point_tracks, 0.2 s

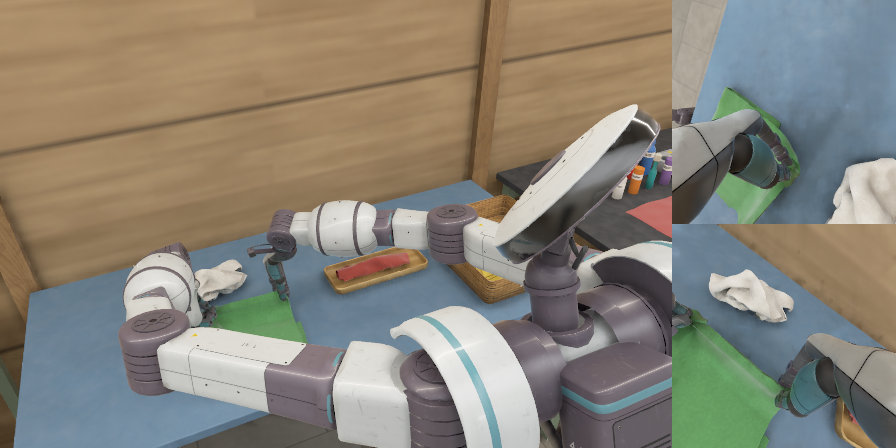R -161 202 1579, 16 94 29, -35 -22 91, 0, tips 21 47 154, 30 63 155, 5 59 153. L -368 245 1520, 25 16 96, -7 -98 18, 0, tips 19 -52 153, 29 -68 155, 5 -57 153. Base. Camera 1898, -4 -84 -55
0: (272.4, 254.0, 1.543)
1: (281.2, 292.9, 1.570)
2: (279.4, 290.6, 1.588)
3: (0.021, 0.047, 0.154)
4: (0.030, 0.063, 0.155)
5: (0.005, 0.059, 0.153)
10: (183.5, 309.1, 1.405)
11: (205.3, 305.8, 1.522)
12: (205.5, 313.0, 1.518)
13: (0.019, -0.052, 0.153)
14: (0.029, -0.068, 0.155)
15: (0.005, -0.057, 0.153)
base: (0.000, 0.000, 0.000)

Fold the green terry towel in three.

0: (271.6, 255.6, 1.564)
1: (280.5, 294.1, 1.587)
2: (278.8, 292.0, 1.606)
3: (0.026, 0.083, 0.138)
4: (0.028, 0.038, 0.143)
5: (0.007, 0.051, 0.148)
10: (184.0, 309.4, 1.424)
11: (205.2, 306.2, 1.540)
12: (205.5, 313.2, 1.537)
13: (0.025, -0.086, 0.138)
14: (0.029, -0.043, 0.144)
15: (0.007, -0.049, 0.148)
